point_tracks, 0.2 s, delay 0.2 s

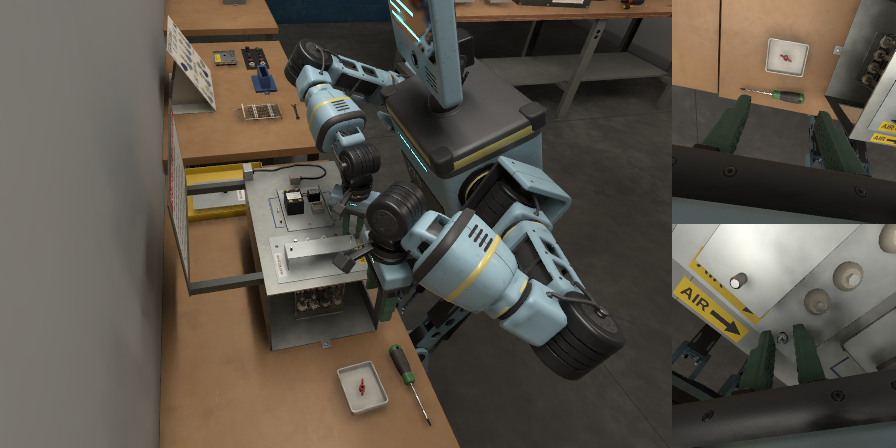R 40 20 1099, -5 75 66, -96 -21 16, 20. L 77 134 796, -6 74 67, -26 -66 71, 64. Base. Camera 1715, 6 -75 -66
0: (355.1, 192.7, 1.020)
1: (358.9, 232.6, 1.096)
2: (343.4, 229.2, 1.102)
10: (387.0, 250.8, 0.716)
11: (370.3, 280.1, 0.826)
12: (385.5, 316.3, 0.767)
base: (0.000, 0.000, 0.000)

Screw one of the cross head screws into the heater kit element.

0: (355.2, 192.8, 1.020)
1: (357.0, 227.8, 1.110)
2: (345.1, 234.3, 1.090)
10: (387.1, 250.7, 0.716)
11: (370.4, 280.0, 0.826)
12: (385.5, 316.2, 0.767)
